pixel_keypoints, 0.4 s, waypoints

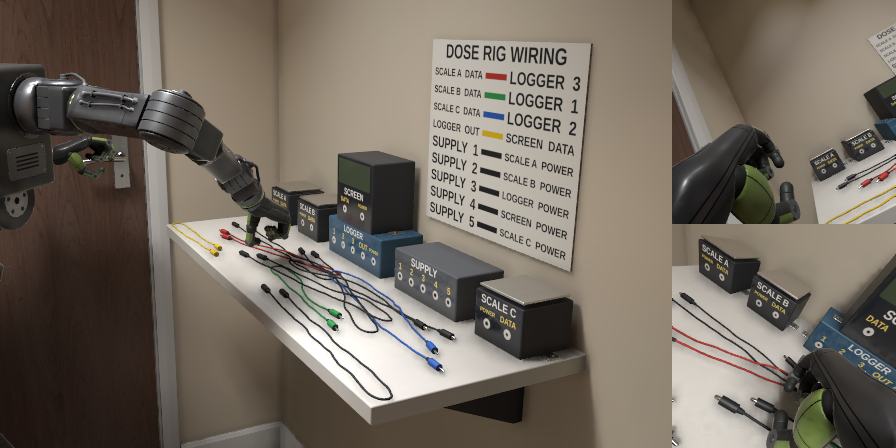R -156 46 1664, -12 89 45, 77 -20 60, 13, tips 17 26 106, 18 63 107, 6 43 73, -10 40 66, -21 39 59. L -557 -142 1853, 79 53 32, -54 84 -6, 9, tips 18 -30 106, 17 -65 108, 6 -43 74, -10 -40 66, -22 -39 60. Base. Camera 504, 1 -97 -25

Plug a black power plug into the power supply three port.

R431463505423538507432534503t501511497i502491496m500500498r500501498l500500498 L232372500273419500278408500t500501500i500500499m500500500r500500500l501500500 B500500500
